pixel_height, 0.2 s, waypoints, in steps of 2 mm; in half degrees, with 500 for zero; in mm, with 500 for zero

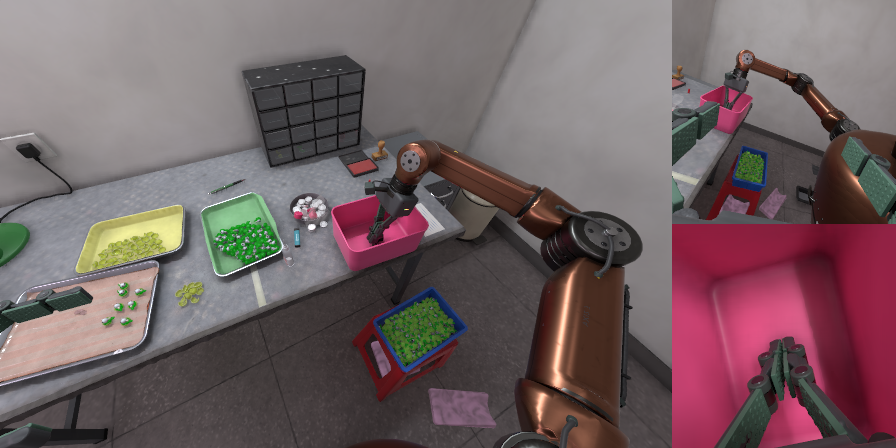R 112 594 445, -28 95 -12, -39 1 92, 1. L -289 294 66, 91 7 40, 41 -13 -90, 138. Camera 1369, 0 77 64, 100 0 0

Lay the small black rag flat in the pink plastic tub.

R373236388500500500510 L067349538
